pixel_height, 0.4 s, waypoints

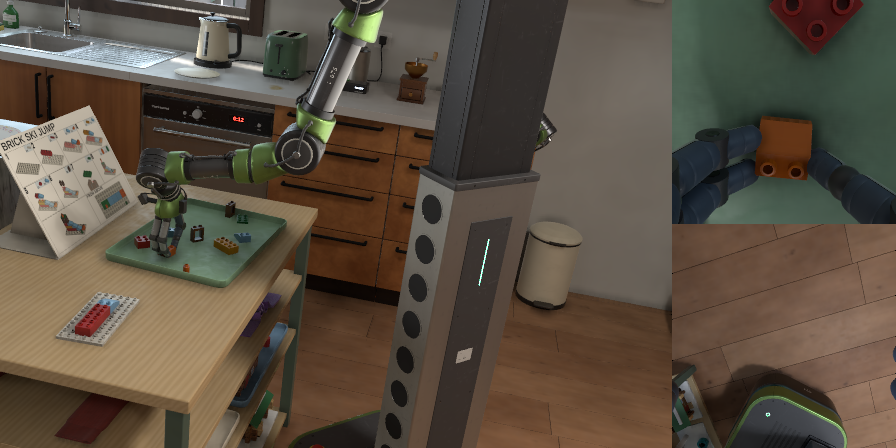R 609 716 2171, 3 100 7, 92 0 -39, 126, tips 0 -75 146, 12 74 147, -12 74 147. L -325 788 1665, 0 100 0, 37 0 93, 26, tips 0 21 145, 12 -22 146, -12 -22 147. Base. Camera 814, 4 38 93, 99 -12 0

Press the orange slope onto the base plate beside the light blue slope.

R502191099500500500500 L168242038500500500485t500479492i500518494m500519493 B500500500
